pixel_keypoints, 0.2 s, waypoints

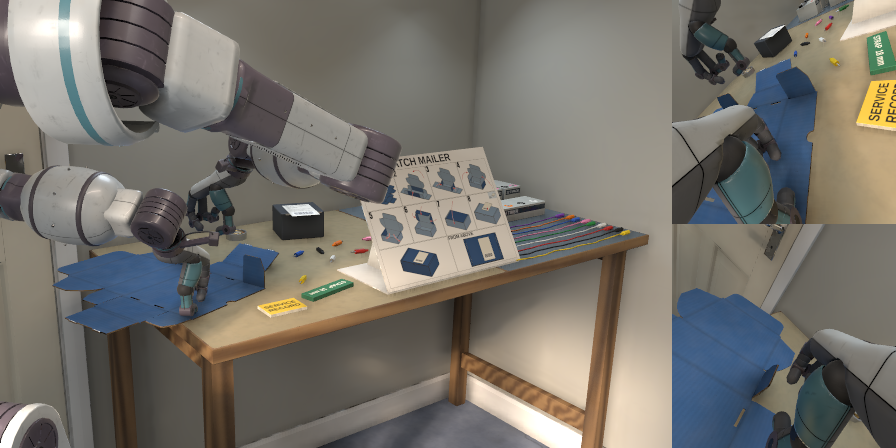R -293 22 1687, -1 97 26, -83 -15 54, 26, tips 24 26 133, 25 91 135, 8 54 93. L -286 170 1467, 1 96 28, -8 28 -96, 26, tips 24 -26 133, 25 -91 135, 8 -54 93. Base. Camera 557, 1 -96 -26

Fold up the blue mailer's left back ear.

R374438501383516501369511501t500500500i500500500m500500500 L356544502354636497362621502t500503502i499494506m500500500 B500500500
